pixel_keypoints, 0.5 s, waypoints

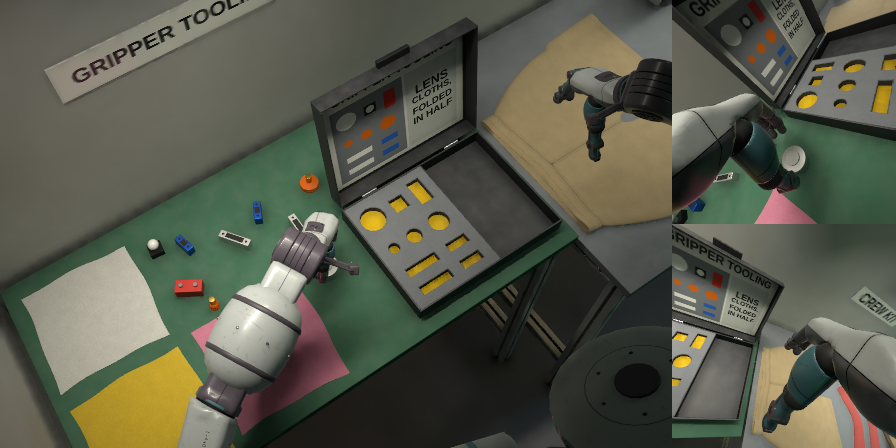R 464 -193 1422, 4 49 87, -27 -83 48, 119, tips 21 -14 152, 30 130 154, 6 130 155. L -22 67 1586, 4 49 87, -12 87 -48, 78, tips 21 -9 154, 30 -107 155, 6 -107 154. Base. Camera 1490, -4 -49 -87

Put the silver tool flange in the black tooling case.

R756287500 L487521528487592526493528527t500500500i500500500m500500500
